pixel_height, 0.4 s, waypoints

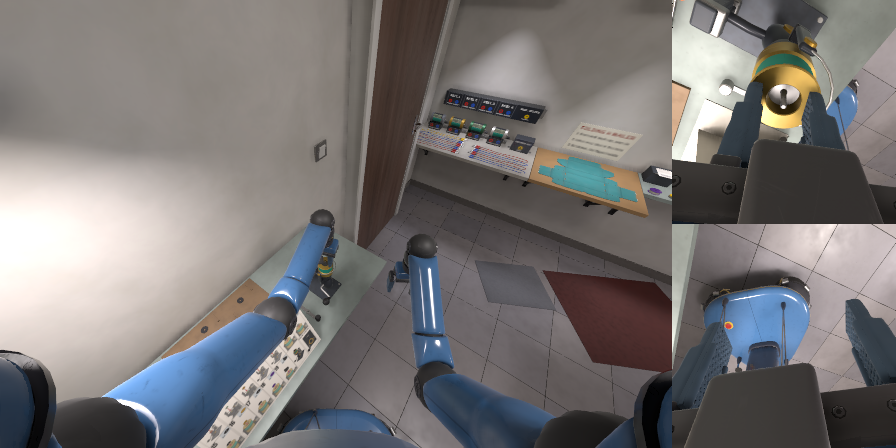R 235 728 392, 0 100 0, 100 0 -2, 94. L -42 748 513, 0 100 0, 95 0 -30, 34. Base. Camera 962, 0 72 69, 100 0 0

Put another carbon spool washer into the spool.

R403286233 L319257237500500500500 B500500500
